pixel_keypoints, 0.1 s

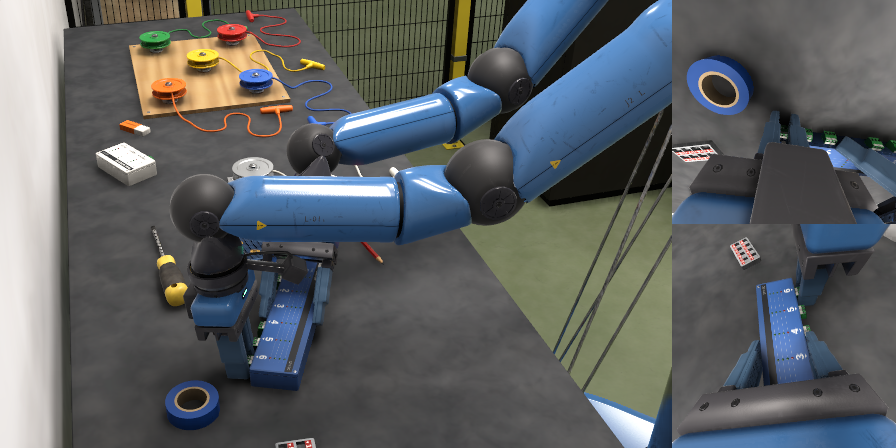R -58 117 1083, -12 97 -20, -99 -10 14, 60. L -119 172 1022, 12 85 52, 19 -53 83, 15. Base. Camera 1565, 0 -84 -54

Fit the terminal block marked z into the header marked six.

R468502500484638501432629500 L385587500405695495400711507 B500500500
